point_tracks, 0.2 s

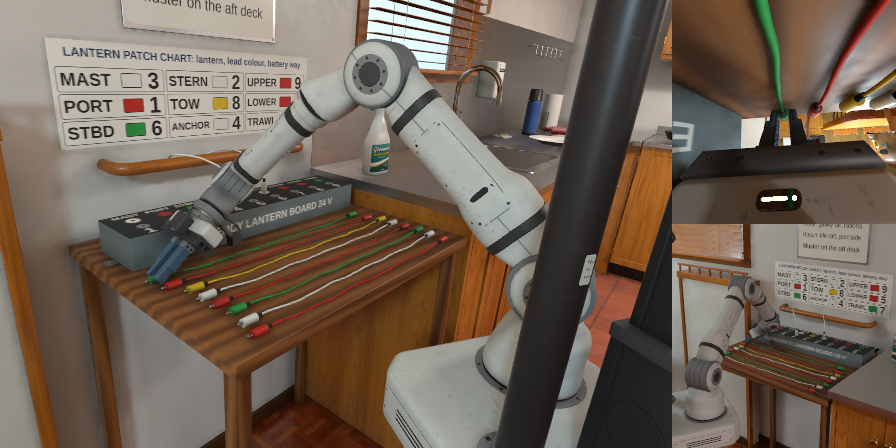R -324 91 813, -53 77 -34, 76 26 -60, 13. Base. Camera 392, 6 -94 -33
0: (199.5, 222.1, 0.854)
1: (152.9, 269.9, 0.823)
2: (162.4, 275.9, 0.803)
base: (0.000, 0.000, 0.000)

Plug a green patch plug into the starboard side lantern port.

0: (196.7, 206.0, 0.840)
1: (151.9, 255.8, 0.810)
2: (159.8, 260.5, 0.795)
